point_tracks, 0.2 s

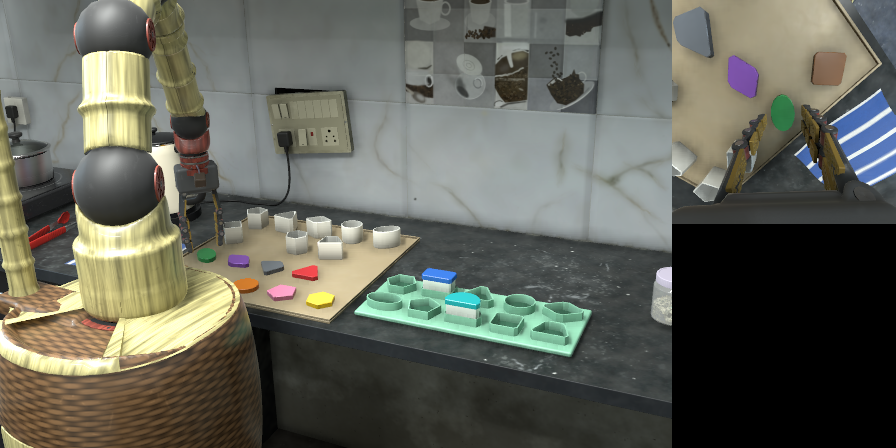R -304 35 1820, 5 94 35, -95 15 -28, 57. Camera 709, -5 -93 -35
0: (197.0, 188.4, 1.778)
1: (219.2, 235.5, 1.831)
2: (186.0, 240.8, 1.809)

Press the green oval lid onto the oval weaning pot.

0: (197.5, 188.4, 1.778)
1: (219.6, 235.5, 1.831)
2: (186.4, 240.8, 1.809)
